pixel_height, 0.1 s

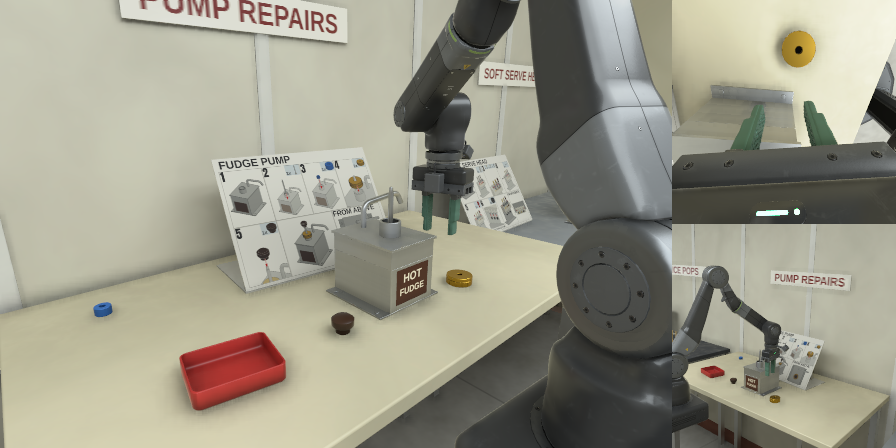R 209 238 794, 0 100 0, 76 0 -65, 44. Base. Camera 373, 0 28 96, 100 1 0

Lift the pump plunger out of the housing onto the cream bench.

R426209174500498501500 B500500500
